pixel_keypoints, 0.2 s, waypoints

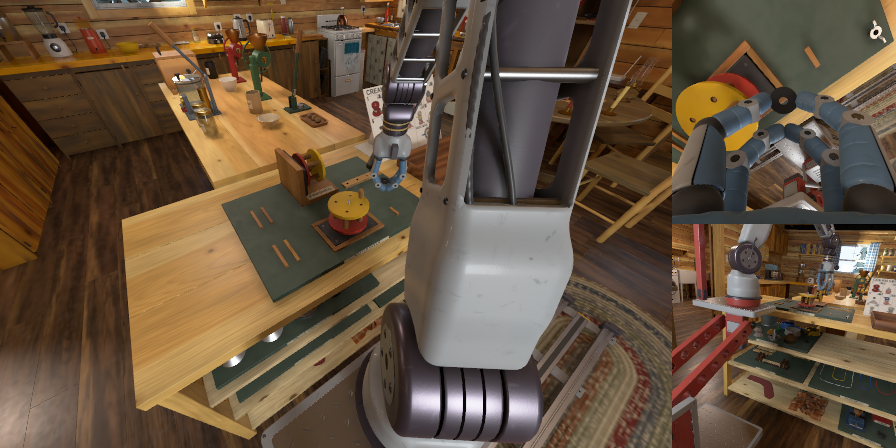R 139 -117 689, 0 70 71, 100 4 -4, 22, tips 18 -19 147, 18 19 146, -18 6 145, -18 -6 145. Base. Head -34 44. Camera 1385, 0 -71 -70

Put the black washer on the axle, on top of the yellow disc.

R533378457524439466533441458t500508497i500489497m500492496r500508496 B500500500 E501500
